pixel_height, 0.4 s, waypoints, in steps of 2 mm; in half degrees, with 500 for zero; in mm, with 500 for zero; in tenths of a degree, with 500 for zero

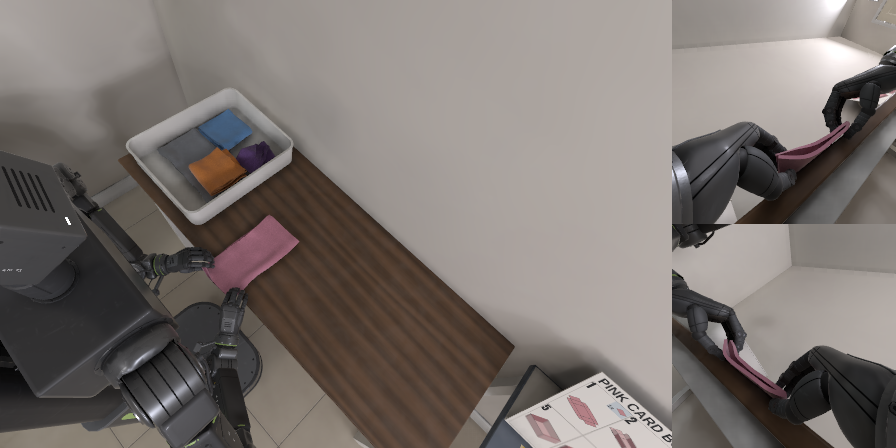R -171 1021 272, 10 47 88, 5 -89 46, 9, tips 13 28 104, 17 49 105, 4 49 105, -11 47 102, -23 49 92. L -254 1021 353, 88 47 12, -47 88 -6, 5, tips 14 -34 102, 18 -52 105, 3 -51 104, -10 -49 102, -23 -51 92. Base. Camera 1828, 11 89 45, 99 -13 0

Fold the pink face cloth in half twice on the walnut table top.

R233292405500500500491t499507500i500492500m500492500r500491500l500491500 L209265405500500500498t499501501i500504500m500502500r500503500l500502500
